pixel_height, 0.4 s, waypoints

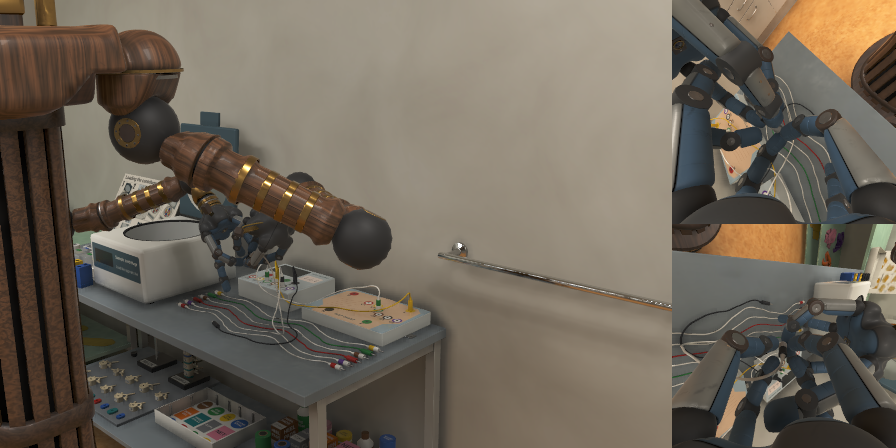R -228 525 1800, -49 71 51, 14 -51 85, 28, tips 0 -24 179, 23 0 179, 0 24 179, -23 0 179. L -248 555 1818, 51 71 -49, -69 0 -72, 0, tips 0 7 163, 116 0 177, 0 -8 164, -116 0 177. Base. Camera 755, 0 24 97, 100 1 0

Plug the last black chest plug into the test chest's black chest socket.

R250254230500500500487t500507500i491500500m500493500r508500500 L243263200t500482482i500500500m500528472r500500500 B500500500
